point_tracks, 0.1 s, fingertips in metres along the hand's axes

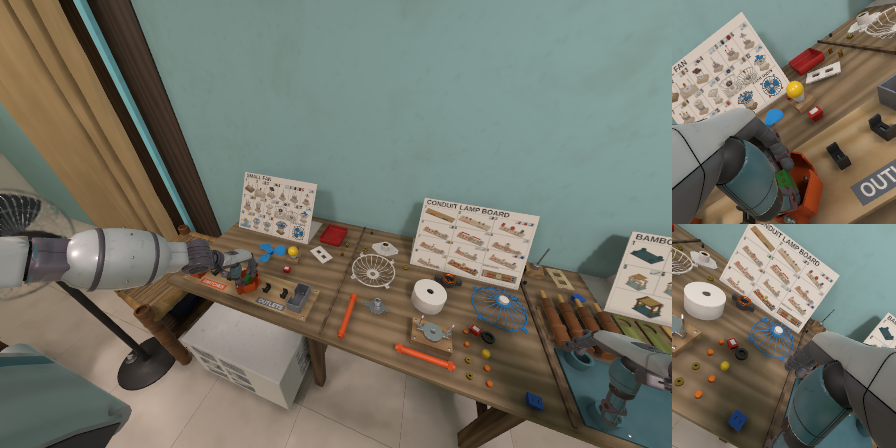R 556 336 491, -2 84 54, 34 -50 80, 119, tips 21 -14 152, 30 130 154, 6 130 154. L -352 209 885, 1 78 62, -37 58 -72, 25, tips 24 -34 154, 33 -78 154, 8 -79 153. Base. Camera 1553, 0 -80 -60
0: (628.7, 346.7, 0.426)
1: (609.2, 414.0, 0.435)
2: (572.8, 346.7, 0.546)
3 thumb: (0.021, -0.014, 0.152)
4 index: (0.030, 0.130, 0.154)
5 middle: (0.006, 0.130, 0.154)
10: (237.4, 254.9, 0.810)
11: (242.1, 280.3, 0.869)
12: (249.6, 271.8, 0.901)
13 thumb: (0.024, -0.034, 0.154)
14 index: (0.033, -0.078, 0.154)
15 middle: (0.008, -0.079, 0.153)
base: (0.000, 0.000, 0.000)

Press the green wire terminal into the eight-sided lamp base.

0: (627.0, 345.0, 0.428)
1: (607.8, 412.2, 0.437)
2: (571.8, 345.6, 0.548)
5 middle: (0.006, 0.130, 0.155)
10: (238.4, 256.2, 0.819)
11: (243.8, 280.3, 0.880)
12: (248.7, 274.8, 0.902)
13 thumb: (0.023, -0.054, 0.148)
14 index: (0.032, -0.070, 0.152)
15 middle: (0.008, -0.074, 0.151)
